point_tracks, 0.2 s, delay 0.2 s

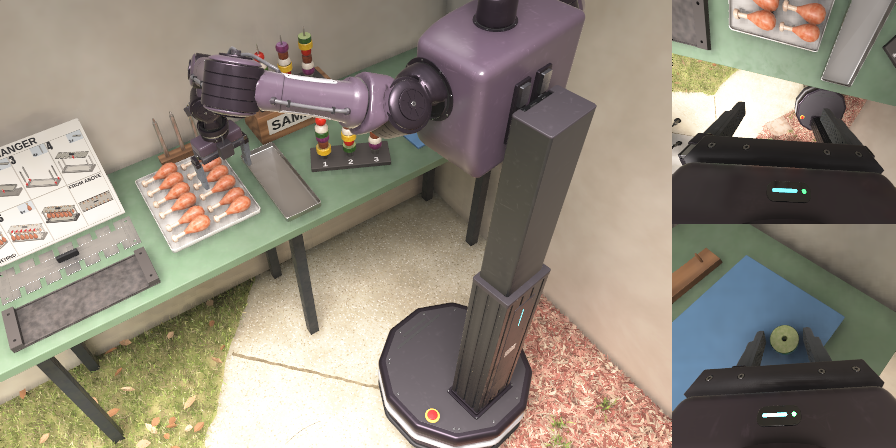R 486 -426 1925, 22 -6 97, 97 13 -21, 54. L -265 -127 1389, 7 65 76, 77 -51 37, 110. Base. Camera 1245, -7 -65 -76
0: (480.8, 90.3, 1.808)
1: (468.5, 95.2, 1.933)
2: (490.9, 97.1, 1.917)
10: (214.3, 132.8, 1.298)
11: (247.8, 158.2, 1.413)
12: (202.5, 183.9, 1.365)
base: (0.000, 0.000, 0.000)

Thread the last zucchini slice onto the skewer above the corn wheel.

0: (480.8, 91.7, 1.811)
1: (471.7, 96.7, 1.933)
2: (487.5, 98.1, 1.923)
10: (214.3, 132.8, 1.298)
11: (247.9, 158.3, 1.413)
12: (202.6, 183.9, 1.365)
